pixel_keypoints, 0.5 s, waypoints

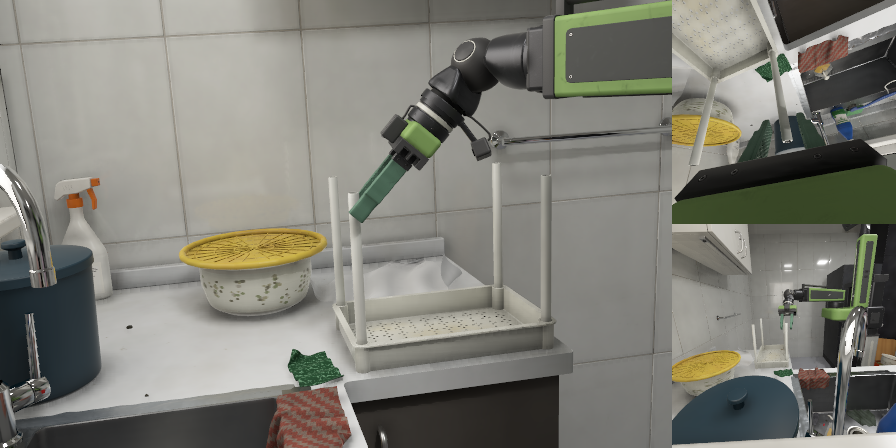R 35 -23 937, -62 76 17, -1 21 -98, 44. Camera 420, -6 -98 -20

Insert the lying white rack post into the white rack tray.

R574316487520411488521419487
